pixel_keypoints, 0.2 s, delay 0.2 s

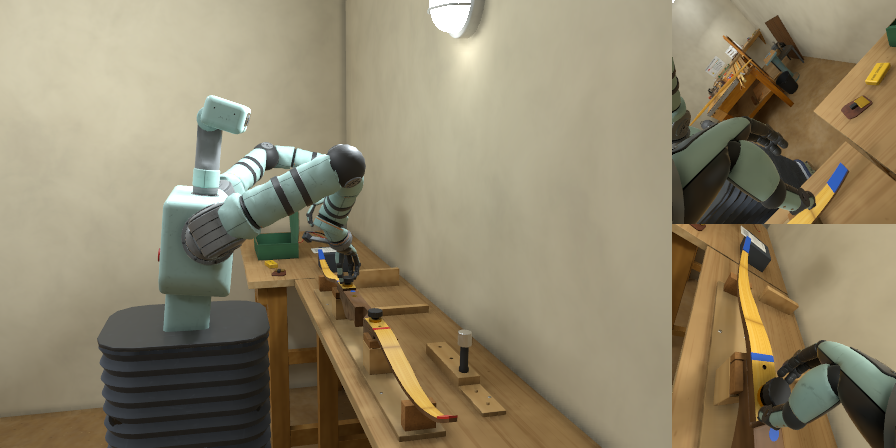R 30 148 1649, 1 98 18, 53 -16 84, 40, tips 13 13 105, 17 65 105, 3 66 105. L -48 -6 2038, 2 98 19, 98 -5 17, 58, tips 13 -4 105, 17 -74 105, 3 -75 106. Base. Camera 583, -1 -98 -18

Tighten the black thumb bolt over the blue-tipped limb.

R510515500506582502514574499t500500500i500500500m500500500 L484444500497495501472497500t500500500i500500500m500500500 B500500500
